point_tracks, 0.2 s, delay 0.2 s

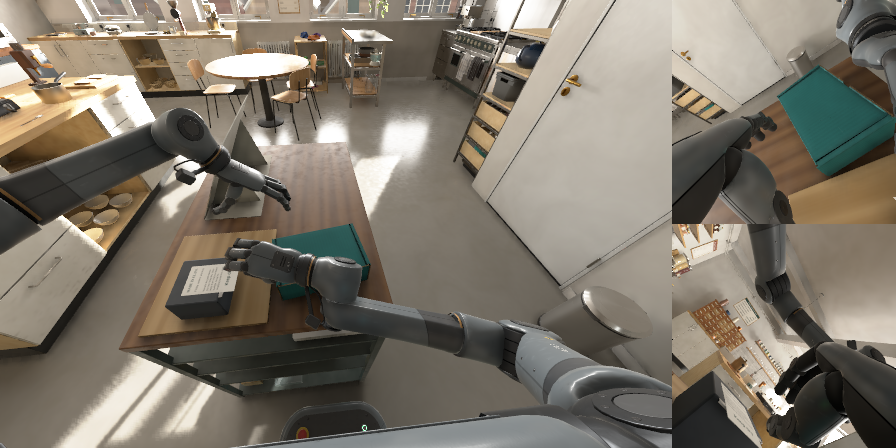R -204 94 481, -77 15 61, -59 -51 -62, 23, tips 17 27 124, 25 67 125, 6 67 125, -14 67 121. L -209 -32 570, -14 72 68, -94 12 -32, 96, tips 17 37 106, 32 -130 106, 6 -131 107, -21 -131 104. Base. Camera 1413, 0 -69 -72
0: (273.9, 264.8, 0.408)
1: (248.4, 270.7, 0.495)
2: (231.1, 262.8, 0.468)
3: (0.017, 0.027, 0.124)
4: (0.025, 0.067, 0.125)
5: (0.006, 0.067, 0.125)
6: (-0.014, 0.067, 0.121)
10: (246.7, 168.4, 0.488)
11: (228.0, 212.7, 0.551)
12: (276.3, 208.0, 0.588)
13: (0.017, 0.037, 0.106)
14: (0.032, -0.130, 0.106)
15: (0.006, -0.131, 0.107)
16: (-0.021, -0.131, 0.104)
base: (0.000, 0.000, 0.000)

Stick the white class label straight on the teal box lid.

0: (270.9, 272.4, 0.426)
1: (246.9, 276.8, 0.513)
2: (230.1, 269.5, 0.486)
3: (0.017, 0.027, 0.123)
6: (-0.015, 0.067, 0.121)
10: (246.7, 168.6, 0.488)
11: (228.0, 212.8, 0.551)
12: (276.2, 208.1, 0.588)
14: (0.032, -0.130, 0.107)
15: (0.006, -0.130, 0.108)
16: (-0.020, -0.131, 0.104)
